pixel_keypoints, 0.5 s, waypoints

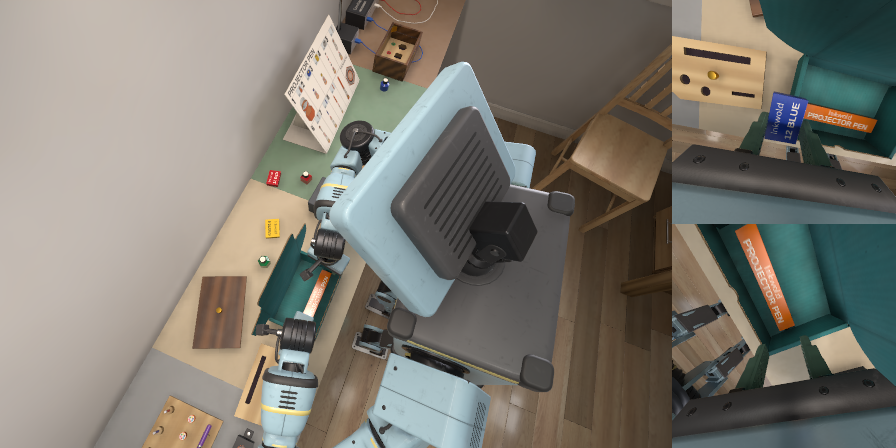R -26 130 986, -5 39 92, -85 -50 16, 45. L -115 313 899, -15 33 93, 37 -85 36, 42. Base. Camera 1098, 3 -37 -93

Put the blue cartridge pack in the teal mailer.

R504484523508521516493496523 L469609562470604551462627558 B500500500
